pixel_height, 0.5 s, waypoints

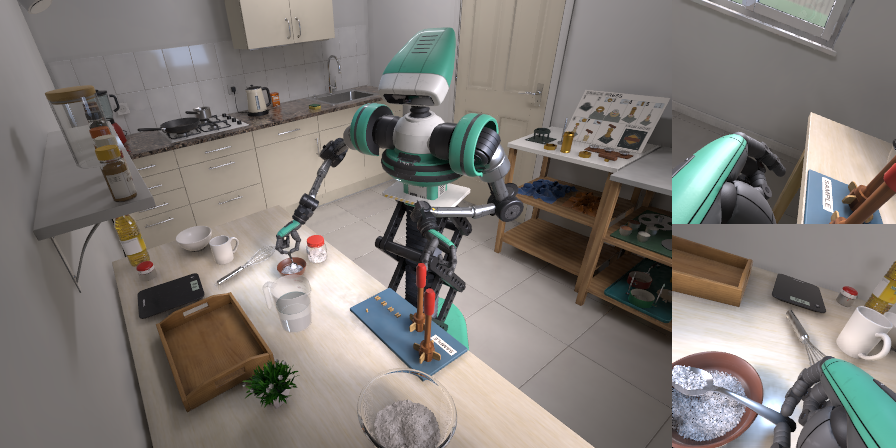R -256 818 1232, 1 95 -32, -97 -7 -24, 1, tips 18 34 106, 19 56 108, 7 44 67, -10 42 60, -21 40 54. L 255 714 933, -37 57 -73, -89 1 46, 38, tips 15 -10 124, 15 -83 125, 6 -43 74, -10 -40 66, -21 -39 60. Base. Camera 855, -4 49 87, 100 8 0

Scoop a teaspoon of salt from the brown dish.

R287252043482499495499t501504498i501496498m500500500r500500500l500500500 L437269141500500500499t500500500i500500500m500500500r500500500l500500499 B500500500
